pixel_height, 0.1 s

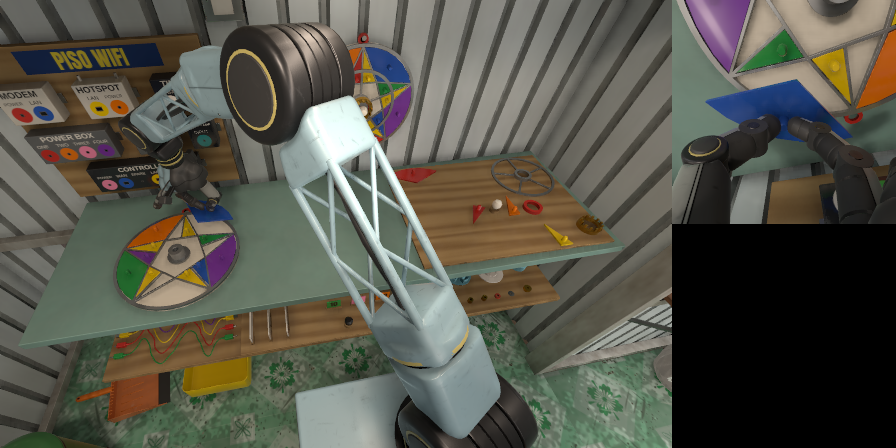R -374 633 634, 7 99 14, -98 4 20, 6, tips 0 -16 175, 30 126 155, 0 13 178, -30 125 156. Base. Camera 723, 0 75 66, 100 0 0

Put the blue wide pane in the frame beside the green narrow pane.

R201211065500500501494t500512495i500500500m500478489r500500500
